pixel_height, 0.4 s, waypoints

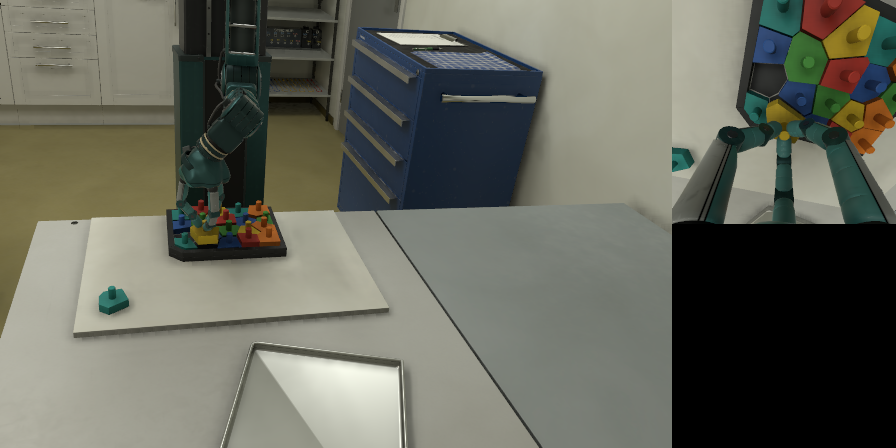R -211 606 1124, 1 100 0, 100 -1 6, 7, tips 0 -12 151, 11 6 151, -10 6 151. Base. Camera 691, 5 46 89, 99 -10 0

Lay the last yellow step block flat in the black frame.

R204224079500503501493t500508496i489494494m511493493
